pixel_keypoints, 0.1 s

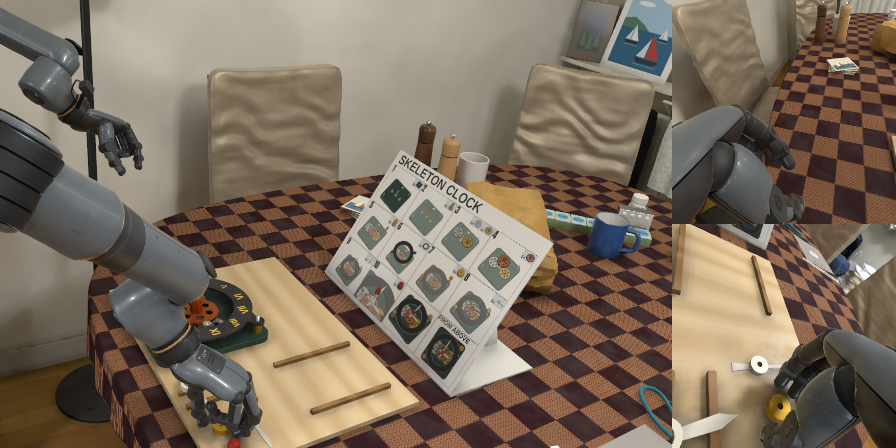R -165 283 986, -11 89 44, 99 15 -5, 36, tips 17 21 124, 26 73 124, 6 73 124, -13 40 66. L -426 -119 1401, 36 92 14, -38 28 -88, 13, tips 16 -26 123, 25 -67 125, 6 -43 74, -13 -40 67. Base. Camera 736, 11 -89 -44

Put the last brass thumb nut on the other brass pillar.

R388692501i500500500m500500500r500500500 L269329500286414498298409502t500500500i499500500m500500500r500500500 B500500500
